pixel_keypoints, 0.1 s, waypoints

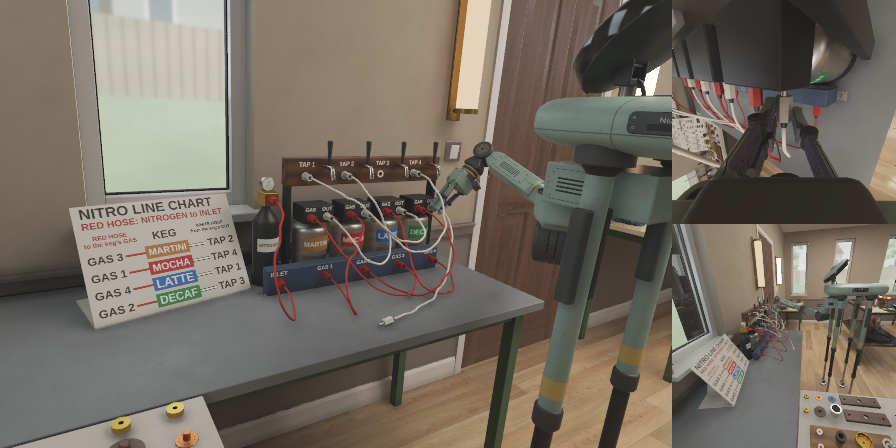R 360 -59 1531, -66 75 0, 63 55 55, 19. Base. Camera 1271, 5 -97 -25

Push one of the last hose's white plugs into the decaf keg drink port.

R620435506597471509600475502 B500500500
